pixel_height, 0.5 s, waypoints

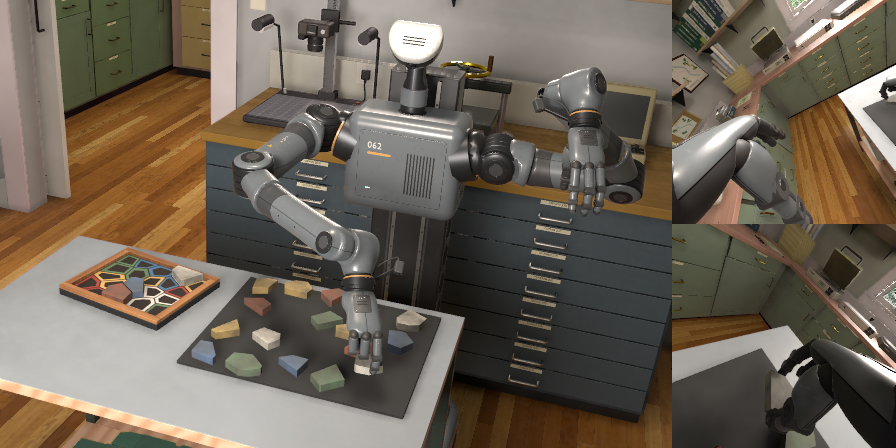R 118 920 1344, 0 100 -1, 12 -1 -99, 30, tips 17 13 124, 26 76 125, 6 44 65, -13 41 58. L 508 607 1493, 0 100 0, 1 0 100, 96, tips 17 13 122, 29 -106 123, 6 -107 125, -18 -107 121. Base. Camera 990, 3 42 91, 100 -6 0

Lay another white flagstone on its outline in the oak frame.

R323341072500570501485t501508499i499491499m500501499r500501499 L570195384500500500500 B500500500
